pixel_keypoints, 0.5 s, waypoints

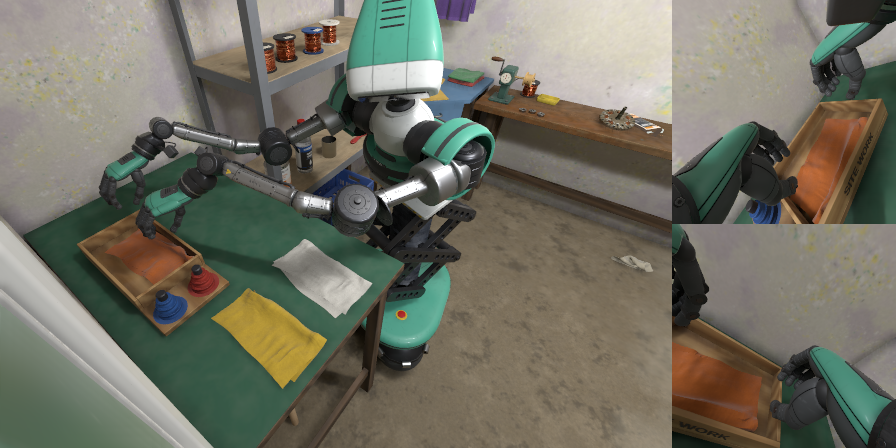R -567 -60 911, -21 84 50, -68 24 -70, 29, tips 15 25 124, 21 69 125, 4 69 125, -13 70 121, -27 71 110. L -425 9 825, -28 77 57, 89 -1 45, 30, tips 15 -24 124, 21 -69 125, 4 -70 125, -13 -70 122, -28 -72 109. Base. Camera 1488, -1 -73 -68

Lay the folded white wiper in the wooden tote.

R286403498302462501279469495t500500500i500500500m500500500r500500500l500500500 L327442498340503500314503496t500500500i500500500m500500500r500500500l500500500 B500500500
